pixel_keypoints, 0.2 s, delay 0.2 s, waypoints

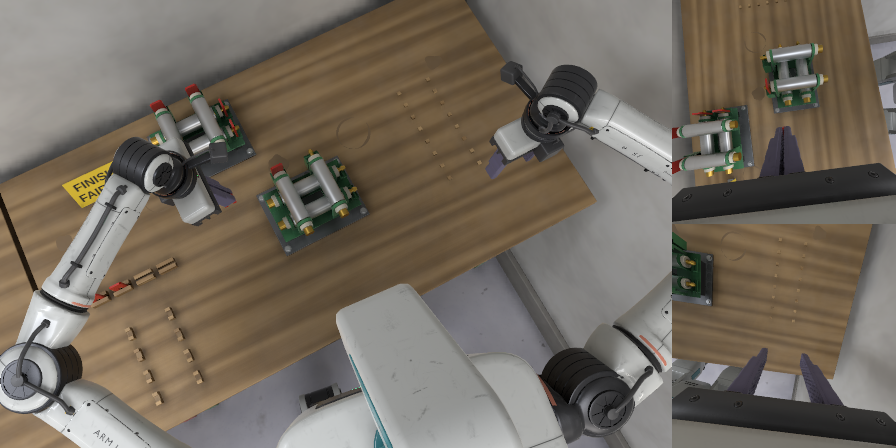R 307 -110 1003, 1 24 97, 89 -45 10, 60. L -198 -48 1012, 24 12 96, 46 86 -22, 3. Base. Camera 1128, -1 -24 -97

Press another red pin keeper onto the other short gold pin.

R694366500652421500691391500 L408380483436411486432399485 B500500500
